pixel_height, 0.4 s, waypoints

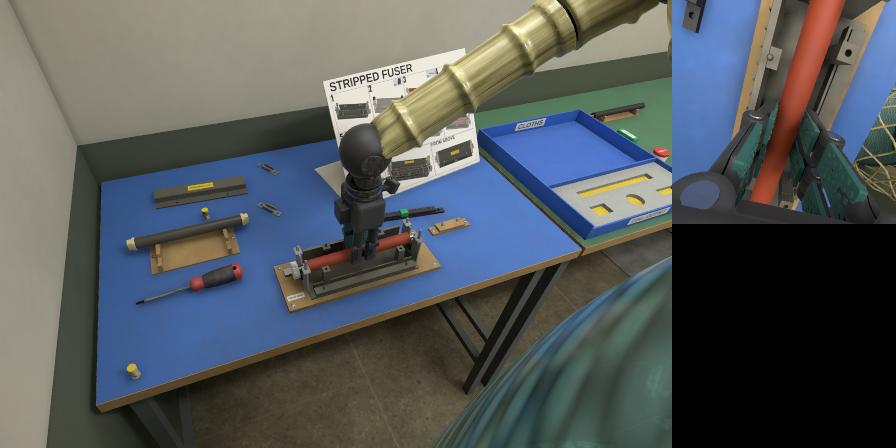R 65 608 566, 3 100 1, 36 0 -93, 23. Base. Camera 671, 2 69 72, 100 -3 0

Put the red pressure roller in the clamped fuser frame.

R358251050500500502492 B500500500
